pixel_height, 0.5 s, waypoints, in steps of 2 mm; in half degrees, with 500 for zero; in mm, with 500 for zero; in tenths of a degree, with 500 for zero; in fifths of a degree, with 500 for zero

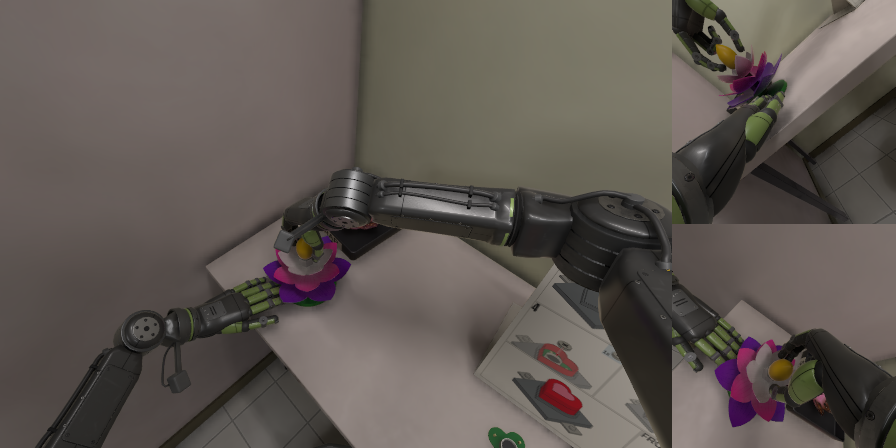R -58 509 388, 1 100 0, -66 1 75, 43, tips 15 18 124, 24 75 125, 7 76 125, -10 40 66, -21 39 59. L -174 671 299, 29 94 19, -78 34 -53, 30, tips 55 -104 74, 27 -143 97, 4 -154 102, -18 -145 98, -40 -123 85. Base. Head 7 49. Camera 1418, 0 75 66, 100 0 0

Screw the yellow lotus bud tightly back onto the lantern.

R305246454499418501501t500501500i500500500m500500500r500500500l501500500 L253329369496500505485t500500500i500499499m501521518r500500500l500500500 B501500500
